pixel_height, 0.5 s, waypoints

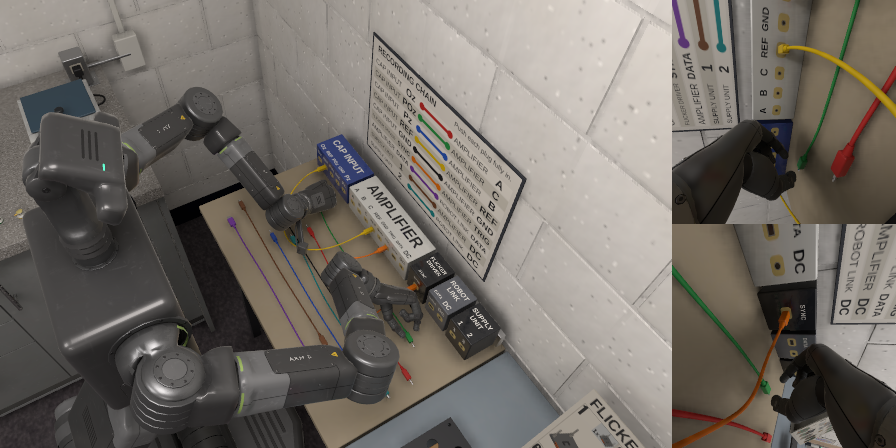R 167 1173 580, 34 71 -62, 91 -6 42, 10, tips 15 29 125, 15 65 125, 6 44 74, -10 40 66, -22 39 59. L -50 1173 968, -16 71 69, -95 7 -29, 10, tips 14 -29 124, 15 -65 125, 6 -43 74, -10 -40 66, -22 -39 59. Base. Camera 1209, 0 80 60, 100 0 0

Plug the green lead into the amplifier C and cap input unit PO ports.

R406332015500499499500t500500500i500500500m500500500r500500499l500500500 L318203016500498501501t500500500i500500500m500500500r500500500l500500500 B500500500
